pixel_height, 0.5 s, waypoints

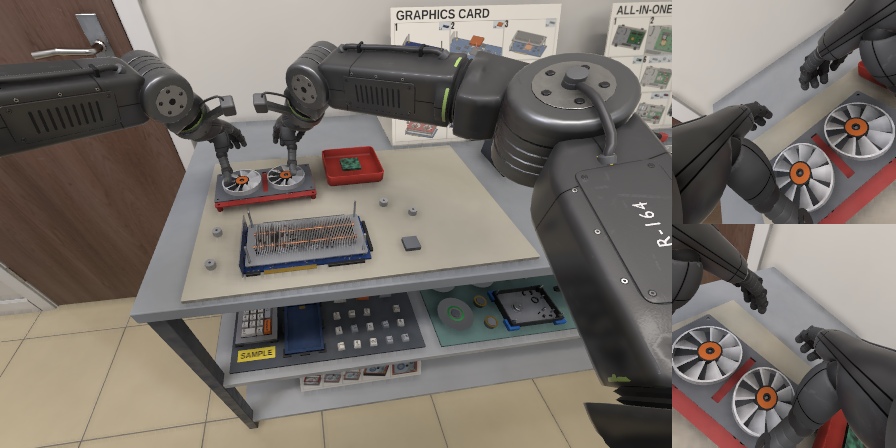R -102 321 501, -18 97 -15, -34 8 94, 81, tips 13 -31 90, 18 110 90, 3 105 93, -11 102 93, -26 96 79. L -189 320 480, 23 97 -6, 8 -8 -99, 81, tips 13 31 89, 18 -110 89, 3 -111 91, -11 -111 87, -26 -105 70. Base. Camera 386, 0 71 71, 100 0 0

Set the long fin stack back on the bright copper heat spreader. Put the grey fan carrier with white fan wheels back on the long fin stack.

R285165051t500510508i500488509m500493507r500497505l503502498 L239171052t500488510i500513510m500512509r500511509l502507508 B500500500
